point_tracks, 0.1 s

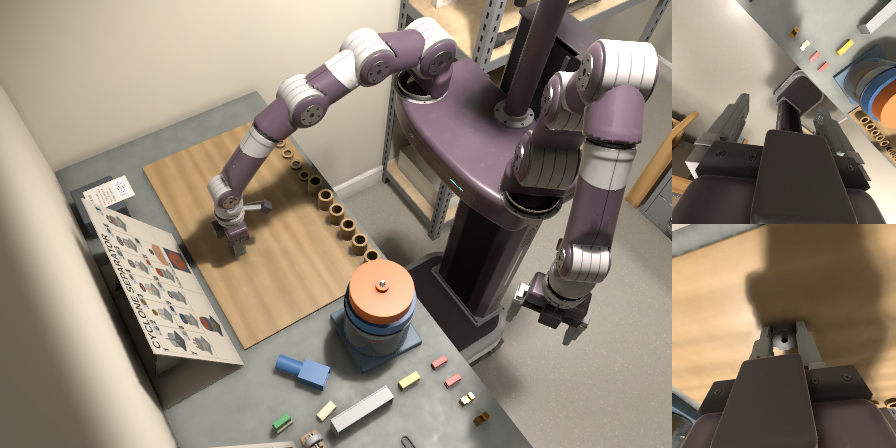R -254 53 1525, -2 57 82, -47 -73 49, 35. L 370 182 1085, -1 57 82, -90 -37 24, 94. Base. Camera 1313, 1 -57 -82
0: (229.4, 216.8, 1.426)
1: (239.7, 252.0, 1.512)
2: (231.3, 235.9, 1.539)
10: (560.0, 291.8, 0.986)
11: (508.4, 310.7, 1.098)
12: (570.0, 336.2, 1.071)
base: (0.000, 0.000, 0.000)

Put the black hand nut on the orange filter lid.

0: (229.5, 215.1, 1.418)
1: (237.1, 245.3, 1.512)
2: (234.1, 239.5, 1.522)
10: (559.9, 291.7, 0.986)
11: (508.3, 310.7, 1.098)
12: (569.9, 336.2, 1.071)
